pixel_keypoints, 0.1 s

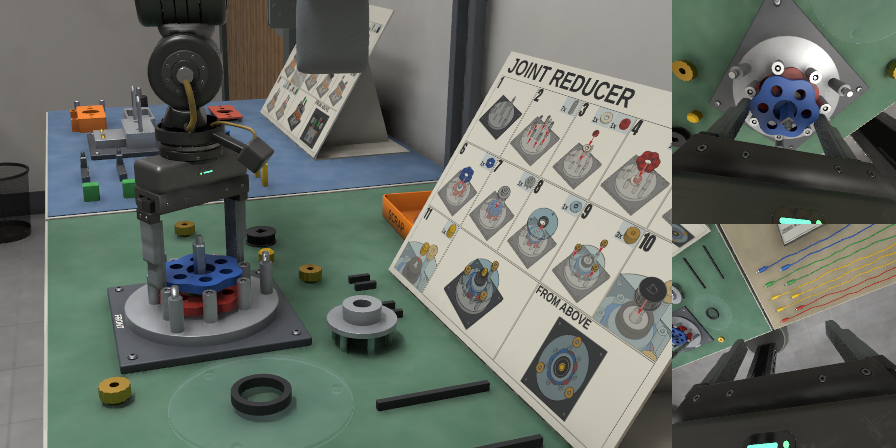R -10 -77 295, -1 94 34, 15 34 -93, 110. L -148 43 869, -1 94 34, -71 23 -66, 90. Base. Camera 398, 1 -94 -34

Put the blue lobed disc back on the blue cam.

R470038500 L356401501322582505399544498 B500500500
